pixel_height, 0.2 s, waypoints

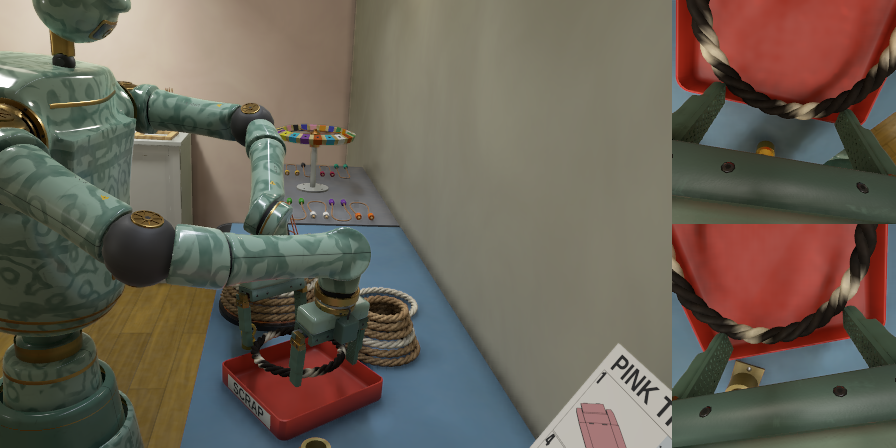R 12 515 831, -8 99 12, 78 -1 62, 105. L -82 518 947, 9 99 -12, -78 0 -63, 104. Base. Camera 598, 2 31 95, 100 -6 0

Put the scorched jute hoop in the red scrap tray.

R322364079502500502496 L274332078498501498497 B500500500
